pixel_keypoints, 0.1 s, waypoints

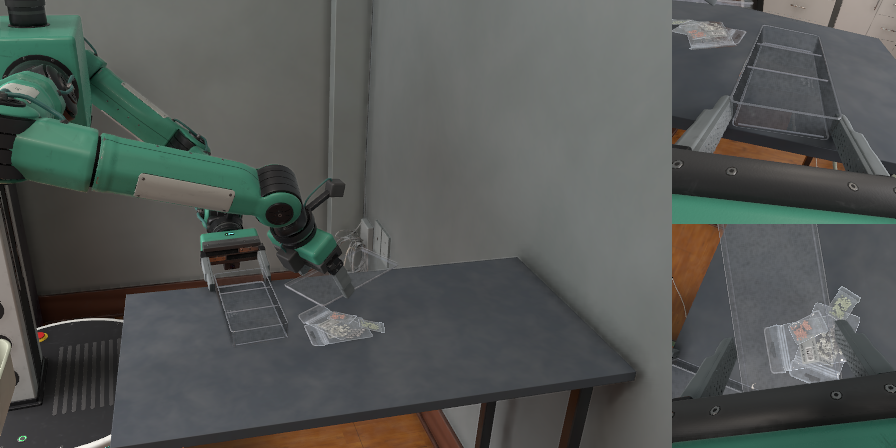R -19 91 1087, 33 64 70, 72 30 -62, 94. L -181 104 1210, 30 62 -73, -95 11 -29, 94. Camera 1372, 2 -91 -42

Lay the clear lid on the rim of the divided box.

R445522480435574476491593509 L392522501376587502431575499
